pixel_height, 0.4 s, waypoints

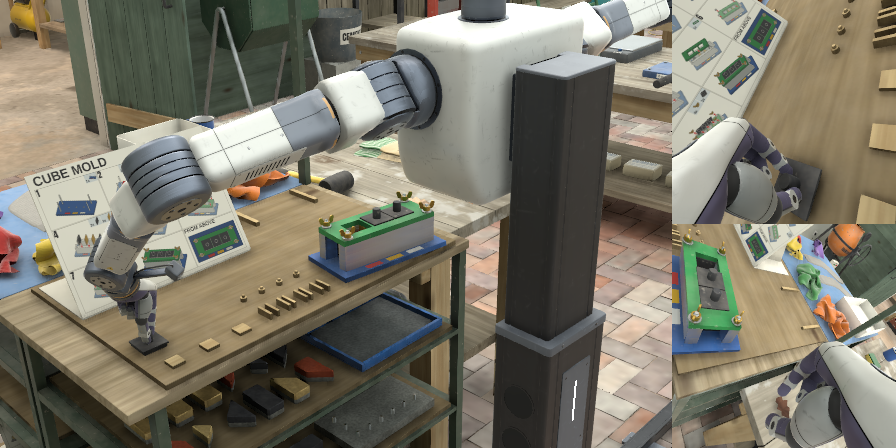R 285 659 1897, 0 100 0, -99 0 11, 11, tips 15 29 125, 15 66 126, 7 44 74, -10 40 66, -21 39 60. L -380 820 1364, 0 100 -1, -2 -1 -100, 5, tips 15 -31 124, 16 -59 126, 7 -44 72, -10 -40 63, -21 -39 57. Base. Camera 861, -2 41 91, 100 4 0

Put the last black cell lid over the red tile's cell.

R469140203t500499500i500500500m500500499r500500499l500500500 L149325053501501501495t501490497i502510497m500500495r500500496l501499497 B500500500
